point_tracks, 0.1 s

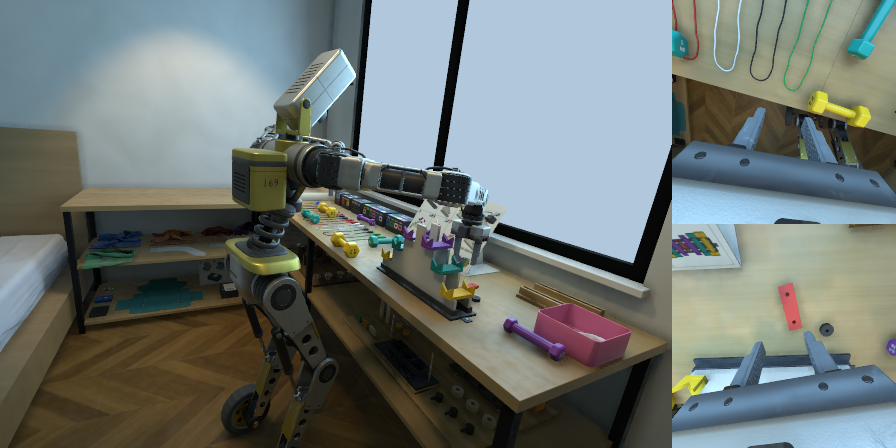R 430 114 1114, -8 96 25, 58 25 -77, 55. L -9 -133 1523, -7 96 25, 47 26 -84, 52. Base. Camera 471, 8 -96 -25
0: (470.4, 222.5, 1.084)
1: (454.1, 253.5, 1.143)
2: (473.9, 261.0, 1.086)
10: (335.0, 167.4, 1.493)
11: (336.8, 195.4, 1.493)
12: (329.4, 192.5, 1.554)
base: (0.000, 0.000, 0.000)

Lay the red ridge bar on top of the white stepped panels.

0: (475.1, 233.3, 1.091)
1: (458.7, 263.6, 1.150)
2: (478.8, 271.5, 1.093)
10: (335.0, 167.4, 1.493)
11: (336.8, 195.4, 1.493)
12: (329.5, 192.5, 1.553)
